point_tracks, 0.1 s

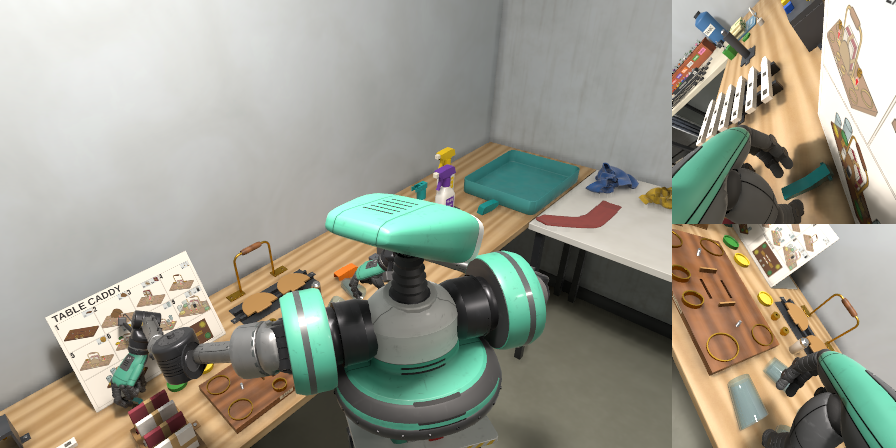R 98 216 1427, 9 81 58, -94 -11 31, 45, tips 15 17 125, 24 77 126, 7 77 125, -10 40 66, -22 39 59. L -563 478 1330, 12 86 49, 55 -47 69, 34, tips 16 -23 124, 23 -72 125, 6 -70 126, -10 -40 66, -21 -39 60. Base. Camera 1100, -7 -85 -52
0: (365.5, 264.6, 1.358)
1: (378.3, 296.8, 1.417)
2: (357.3, 293.3, 1.437)
3: (0.015, 0.017, 0.125)
4: (0.024, 0.077, 0.126)
5: (0.007, 0.077, 0.125)
6: (-0.010, 0.040, 0.066)
7: (-0.022, 0.039, 0.059)
10: (118.7, 363.1, 1.271)
11: (141.5, 387.0, 1.349)
12: (125.5, 400.8, 1.312)
13: (0.016, -0.023, 0.124)
14: (0.023, -0.072, 0.125)
15: (0.006, -0.070, 0.126)
16: (-0.010, -0.040, 0.066)
17: (-0.021, -0.039, 0.060)
base: (0.000, 0.000, 0.000)

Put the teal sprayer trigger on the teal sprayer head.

7: (-0.021, 0.039, 0.059)
10: (120.4, 367.1, 1.279)
11: (141.7, 391.7, 1.354)
12: (128.1, 403.4, 1.323)
13: (0.015, -0.026, 0.125)
14: (0.023, -0.068, 0.125)
15: (0.006, -0.064, 0.126)
17: (-0.021, -0.039, 0.059)
